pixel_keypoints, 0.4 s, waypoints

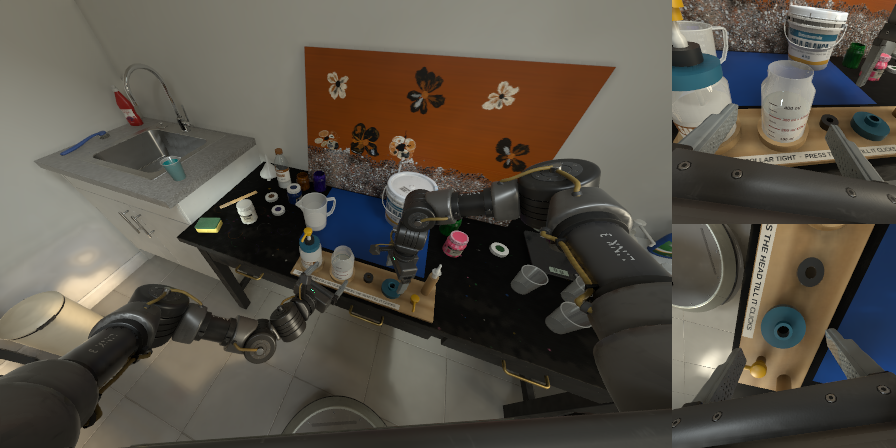R 193 171 735, -1 69 72, -15 -71 69, 95. L -20 167 737, 50 -41 77, 83 47 -29, 104. Base. Head -3 46. Camera 748, 0 -69 -72

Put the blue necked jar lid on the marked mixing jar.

R566543500564600500552554500 L474626536510596518478572525 B500500500
